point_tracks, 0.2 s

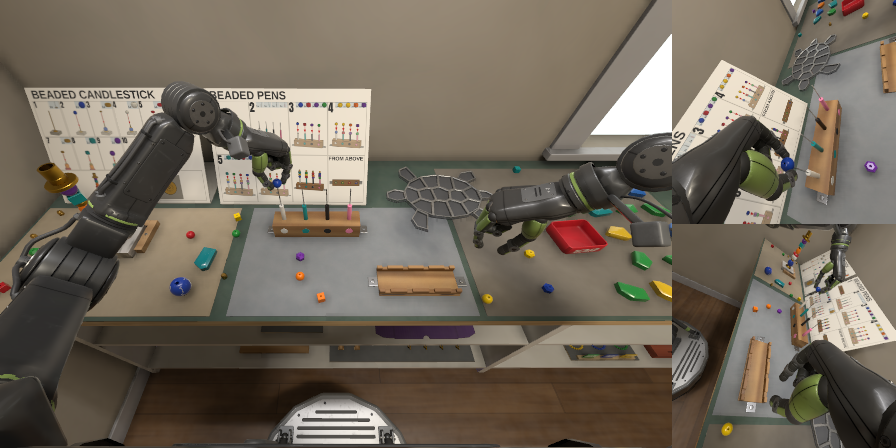R 278 38 483, -1 65 76, -94 -27 22, 12, tips 15 28 124, 15 66 126, 6 44 74, -10 40 66, -21 39 59. L -130 -93 597, 0 64 77, -77 49 -41, 8, tips 15 -30 124, 15 -62 125, 6 -45 64, -10 -41 58, -22 -41 52. Base. Head 0 50. Camera 566, 0 -64 -77
0: (527.7, 195.4, 0.393)
1: (500.6, 247.0, 0.480)
2: (481.6, 242.0, 0.487)
3: (0.015, 0.028, 0.124)
4: (0.015, 0.066, 0.126)
5: (0.006, 0.044, 0.074)
6: (-0.010, 0.040, 0.066)
7: (-0.021, 0.039, 0.059)
10: (265.4, 131.5, 0.505)
11: (270.5, 183.3, 0.591)
12: (281.4, 177.9, 0.602)
13: (0.015, -0.030, 0.124)
14: (0.015, -0.062, 0.125)
15: (0.006, -0.045, 0.064)
16: (-0.010, -0.041, 0.058)
17: (-0.022, -0.041, 0.052)
base: (0.000, 0.000, 0.000)
head: (0.001, 0.874)

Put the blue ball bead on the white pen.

0: (527.6, 195.4, 0.392)
1: (500.6, 247.0, 0.480)
2: (481.5, 242.0, 0.487)
4: (0.015, 0.065, 0.125)
10: (265.7, 133.6, 0.508)
11: (272.3, 184.0, 0.596)
12: (280.0, 180.1, 0.604)
13: (0.016, -0.037, 0.122)
14: (0.016, -0.055, 0.123)
17: (-0.021, -0.040, 0.052)
